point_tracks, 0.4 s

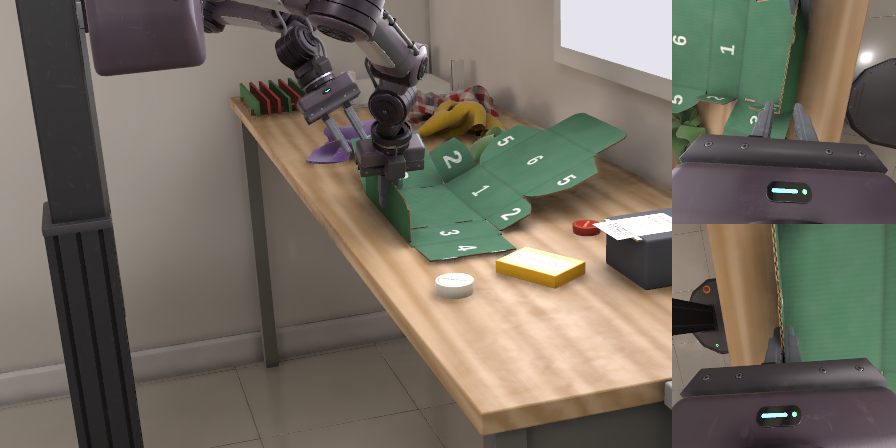R 90 -44 1847, -1 76 65, 98 -13 18, 3. L 35 -153 1966, 52 86 -1, -85 51 -12, 27. Base. Camera 585, -7 -95 -31
0: (389.5, 142.7, 1.769)
1: (380.0, 198.9, 1.844)
2: (392.5, 197.3, 1.849)
10: (320.9, 86.7, 1.967)
11: (343.2, 147.8, 1.963)
12: (364.5, 135.2, 1.969)
base: (0.000, 0.000, 0.000)

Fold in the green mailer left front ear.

0: (390.1, 146.0, 1.770)
1: (380.6, 202.3, 1.845)
2: (391.6, 200.9, 1.849)
10: (360.6, 110.1, 1.935)
11: (363.1, 175.2, 1.924)
12: (380.8, 172.4, 1.930)
